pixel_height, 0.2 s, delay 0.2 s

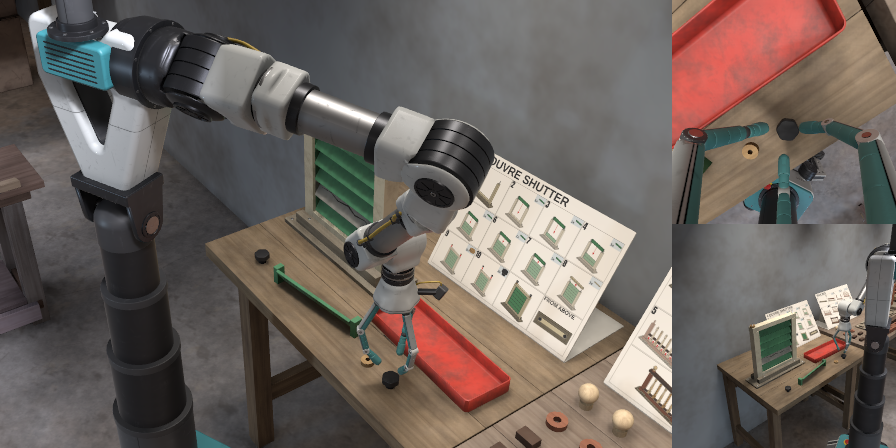R 116 1141 1210, 0 100 0, -51 0 -86, 44, tips 0 -28 199, 25 14 199, -24 14 199. Base. Camera 1206, 0 56 83, 100 0 0

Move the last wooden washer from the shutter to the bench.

R400300170500500500499t500501501i500500500m500500500 B500500500
